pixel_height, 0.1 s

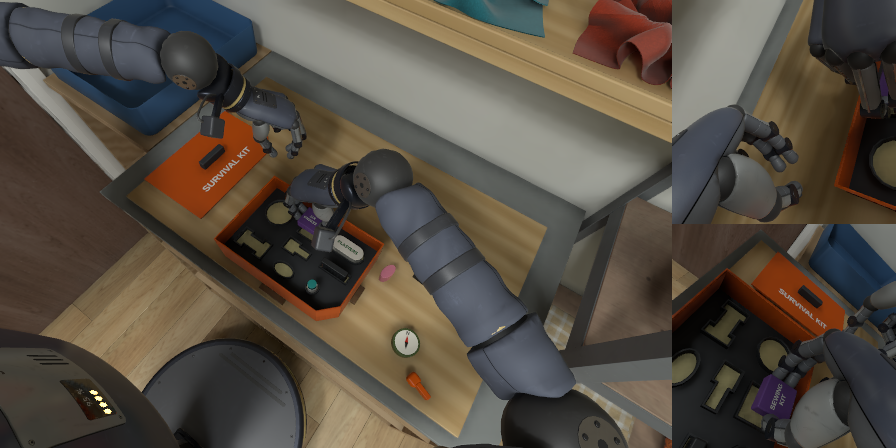R -22 535 285, 0 100 0, -82 0 57, 34, tips 15 22 124, 24 71 125, 7 71 125, -10 42 58, -22 41 53. L -83 511 418, 0 100 0, -98 0 -20, 16, tips 14 -31 124, 24 -62 125, 6 -62 126, -10 -40 66, -21 -39 59. Base. Camera 642, 4 89 46, 100 -4 0

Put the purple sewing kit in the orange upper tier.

R311219098500500500485t501507499i500497499m500496499r500500500l500500500 L281150131500500500501t500500500m500500500r500500500l500500500 B500500500
